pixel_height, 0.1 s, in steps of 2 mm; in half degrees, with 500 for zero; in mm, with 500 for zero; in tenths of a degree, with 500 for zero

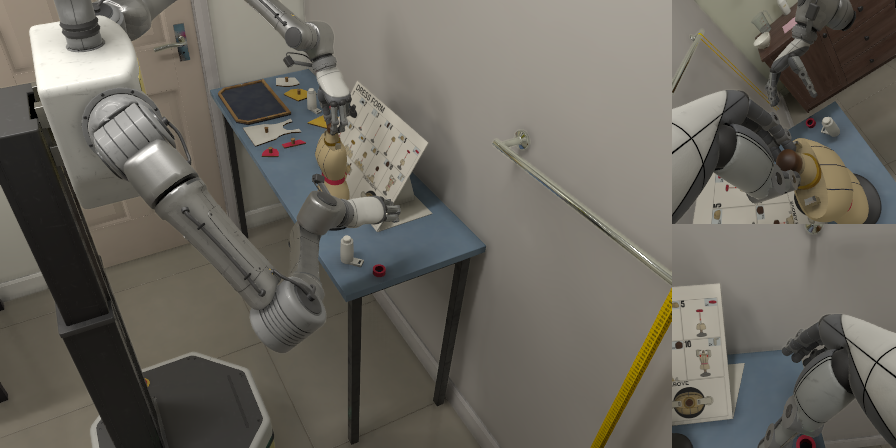R 73 927 1150, 8 76 65, 99 -15 6, 100, tips 9 -7 134, 24 109 135, 7 109 135, -11 110 131. L -20 802 1371, 0 100 1, -49 0 87, 19, tips 16 -34 134, 26 -70 135, 7 -68 135, -11 -47 60. Base. Camera 1916, -1 64 77, 100 1 0

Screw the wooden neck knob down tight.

R369212494m500500500r500500500 L331125557500547501485t502474491i498514495m499510496r500500500 B500500500
